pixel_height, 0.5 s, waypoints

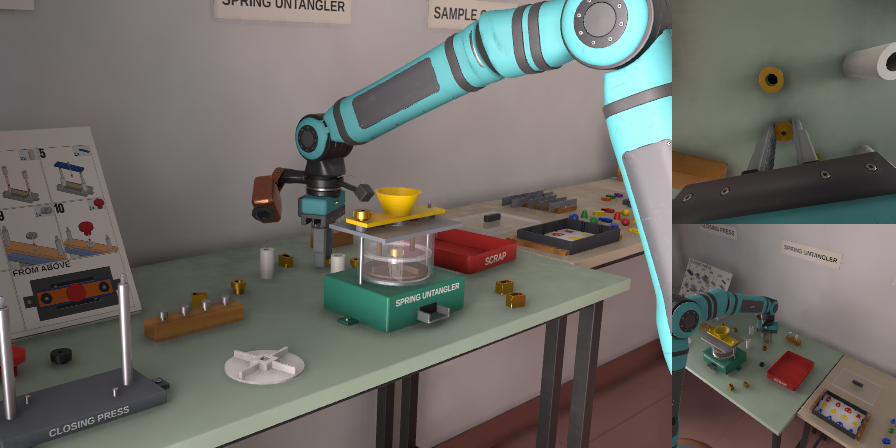R -16 382 1366, 0 100 0, -32 0 -95, 24. Camera 396, 0 23 97, 100 -2 0

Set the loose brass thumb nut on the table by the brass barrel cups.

R322258014500500500515
